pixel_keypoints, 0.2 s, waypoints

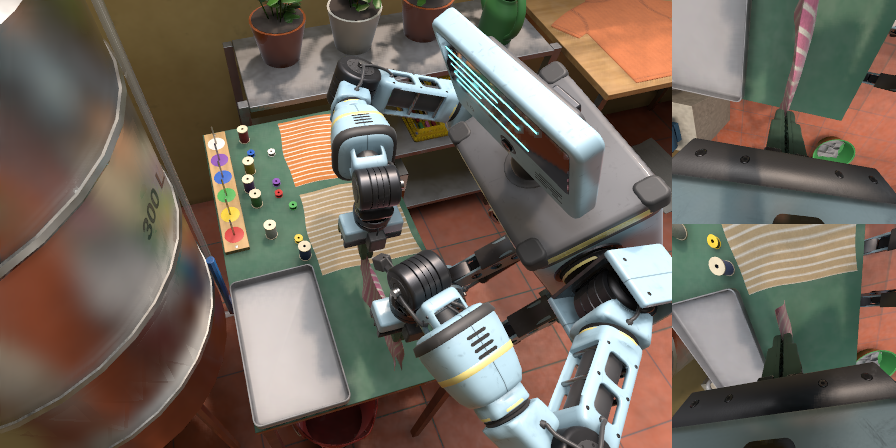R 61 57 949, -3 56 83, 96 -21 18, 2. L 114 200 854, -3 57 82, 96 -21 18, 2. Base. Camera 983, 0 -57 -82

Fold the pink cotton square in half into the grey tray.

R523489489512542489525538491 L559621489557661491542666489 B500500500
